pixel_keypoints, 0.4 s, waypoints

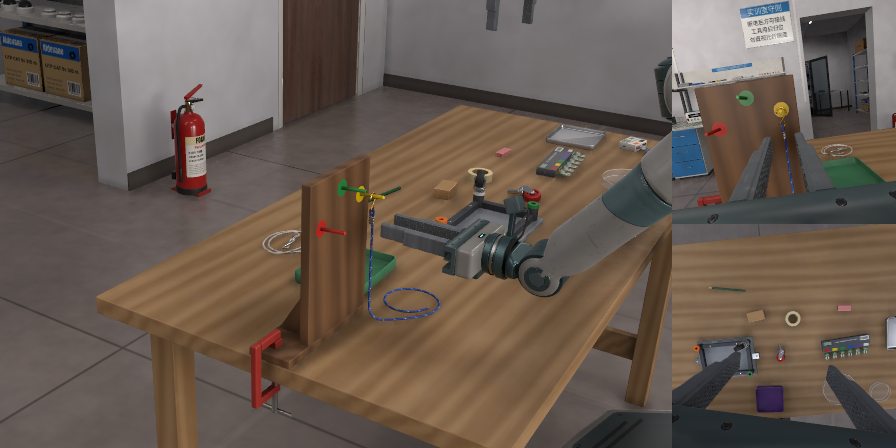R 397 -462 1972, -3 92 40, 72 -26 65, 128. L 97 4 1419, -85 -24 48, 53 -33 78, 34. Base. Camera 764, 3 -92 -40

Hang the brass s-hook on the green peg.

L610525509551493506539505511 B500500500
